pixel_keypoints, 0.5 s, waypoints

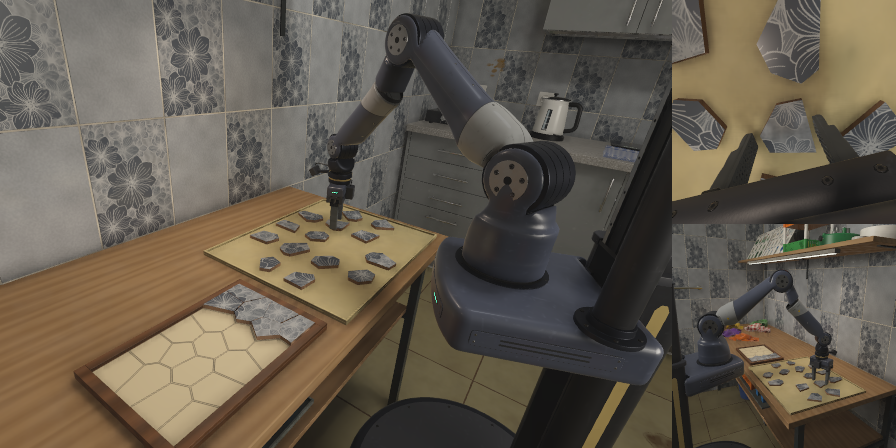R 0 -12 1123, -8 91 41, 20 -39 90, 66. Base. Camera 479, 8 -91 -41

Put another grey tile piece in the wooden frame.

R502438502496501508501488496
